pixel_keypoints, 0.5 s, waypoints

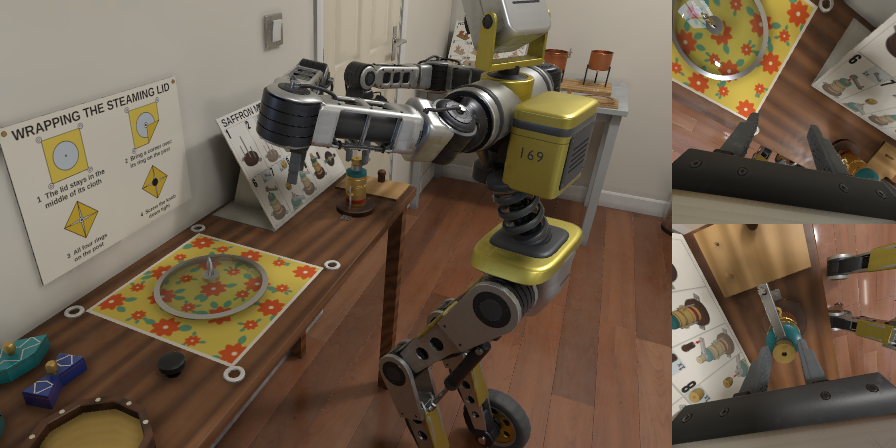R 54 -170 1358, -2 88 48, 86 25 -44, 35. L -87 -115 1148, -19 85 49, 13 -47 87, 66. Base. Camera 645, 1 -88 -48

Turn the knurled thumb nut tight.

R522333500510398498530403503 L468342500 B500500500
